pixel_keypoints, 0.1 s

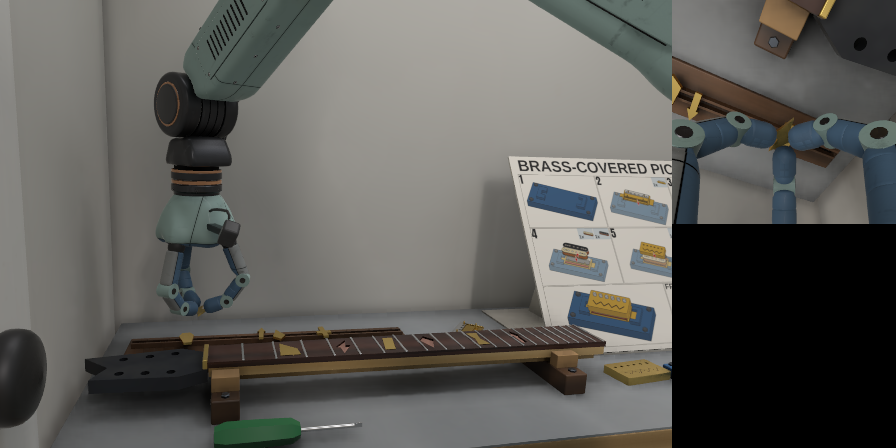R -174 109 631, -4 99 17, -99 -2 -13, 10, tips 0 -15 133, 11 6 133, -10 6 133. Base. Camera 1157, 3 -99 -16

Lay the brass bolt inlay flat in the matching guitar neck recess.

R394480474405624473383624475t500502499i499499499m501499499
